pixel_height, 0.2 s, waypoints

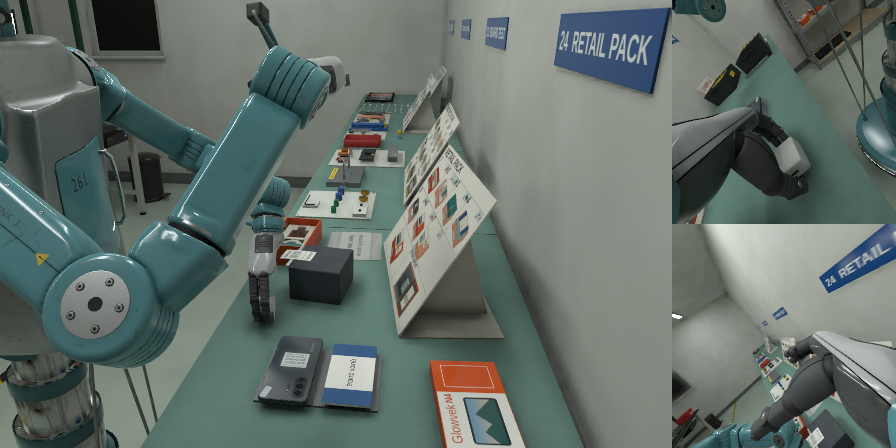R -63 76 775, -52 16 84, 85 -4 53, 96, tips 15 -12 123, 21 106 124, 4 106 125. L -147 508 872, 0 100 0, -6 0 100, 63, tips 15 -8 125, 21 -86 125, 4 -87 125. Base. Camera 537, 0 37 93, 100 1 0

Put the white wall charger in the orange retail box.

R292079460 L261303028500500500499t500500500i500500500m500501500 B500500500
